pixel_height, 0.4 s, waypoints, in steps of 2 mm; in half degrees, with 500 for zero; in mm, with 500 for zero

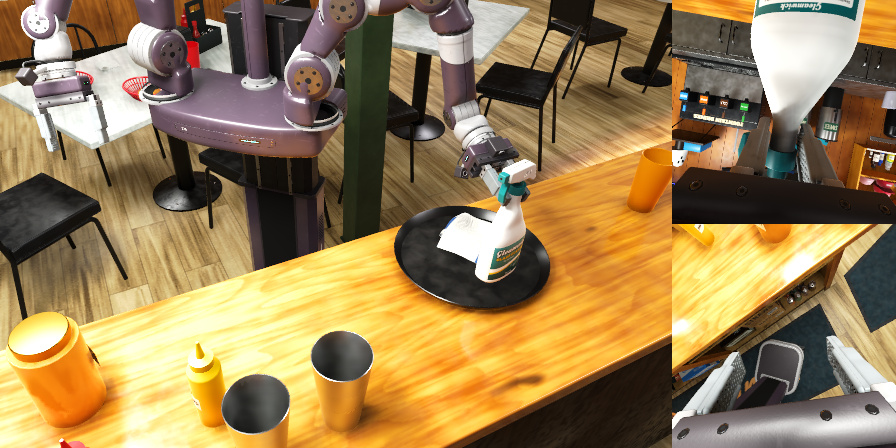R -520 539 943, 15 92 -37, -99 14 -5, 94. L 346 599 841, 34 34 -88, 93 0 36, 33. Camera 1802, 0 62 78, 100 0 0

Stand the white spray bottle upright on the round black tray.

R077140632500500500500 L528202586500500499467
